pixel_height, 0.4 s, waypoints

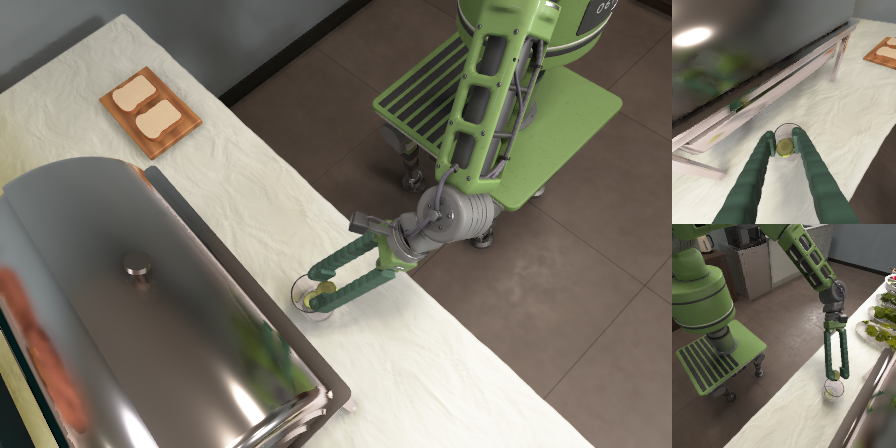R -133 784 266, -68 73 -5, -8 0 100, 33. Camera 927, -12 89 44, 99 14 0

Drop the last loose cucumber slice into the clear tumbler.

R301281138500497492499
